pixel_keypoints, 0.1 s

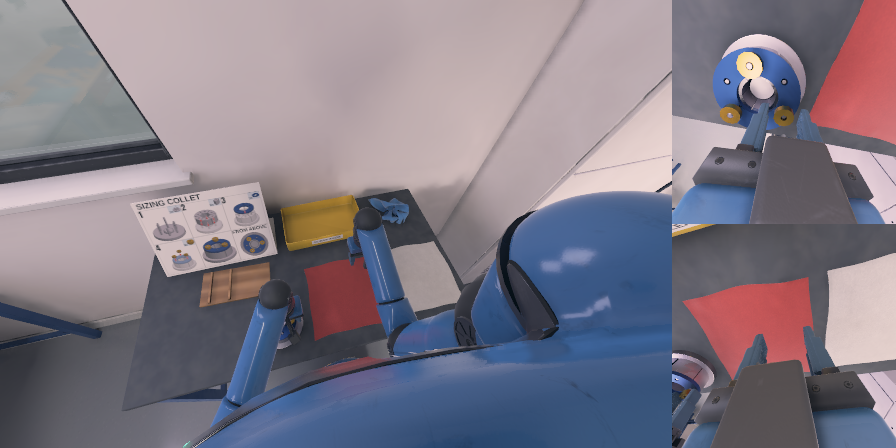R 86 121 848, -1 58 81, 97 -19 14, 54. L -144 298 758, -1 58 81, 96 -23 17, 42. Base. Camera 876, 0 -58 -81

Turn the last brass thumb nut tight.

R527523500 L447623500462637499444644501 B500500500
